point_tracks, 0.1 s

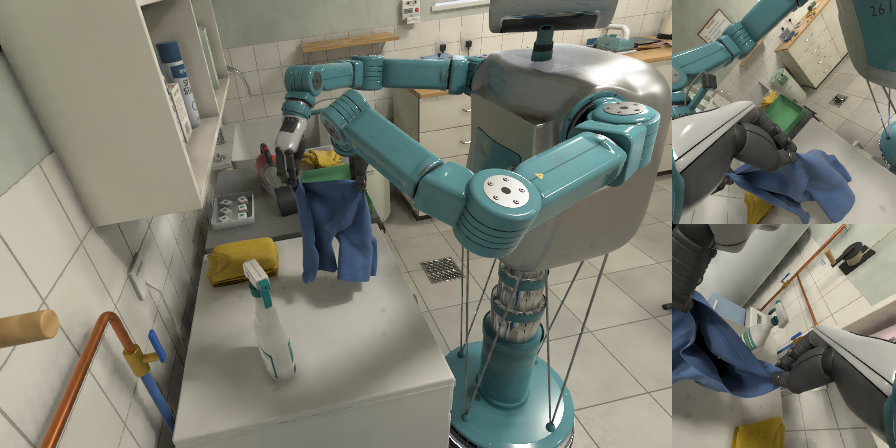R -98 -99 910, -1 87 49, -37 45 -81, 0, tips 15 40 124, 21 51 126, 6 49 124. L 52 -86 865, 10 79 61, 1 61 -79, 0, tips 14 -38 124, 21 -48 125, 4 -50 125. Base. Camera 1555, -10 -84 -53
0: (288.9, 126.1, 0.851)
1: (293.3, 177.3, 0.918)
2: (289.2, 180.5, 0.902)
3: (0.015, 0.040, 0.124)
4: (0.021, 0.051, 0.126)
5: (0.006, 0.049, 0.124)
10: (355.3, 130.3, 0.792)
11: (359.6, 185.0, 0.857)
12: (359.1, 180.0, 0.873)
13: (0.014, -0.038, 0.124)
14: (0.021, -0.048, 0.125)
15: (0.004, -0.050, 0.125)
base: (0.000, 0.000, 0.000)

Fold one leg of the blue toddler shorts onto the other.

0: (288.7, 126.0, 0.851)
1: (293.0, 177.2, 0.918)
2: (288.9, 180.5, 0.902)
3: (0.019, 0.072, 0.108)
4: (0.019, 0.027, 0.114)
5: (0.005, 0.040, 0.119)
10: (358.2, 130.3, 0.790)
11: (362.4, 185.1, 0.855)
12: (361.9, 180.1, 0.871)
13: (0.019, -0.070, 0.109)
14: (0.019, -0.027, 0.114)
15: (0.005, -0.040, 0.120)
